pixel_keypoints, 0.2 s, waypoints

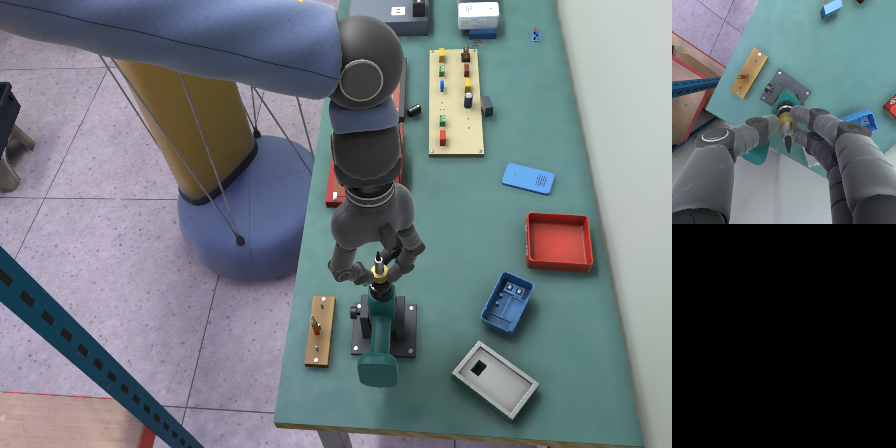R 59 66 854, 10 58 81, 90 -40 18, 12, tips 0 -17 176, 15 17 177, -15 18 178. Base. Camera 1712, -10 -59 -80

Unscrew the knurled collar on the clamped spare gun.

R536496498536574497545561499t500513495i500493497m500490497 B500500500
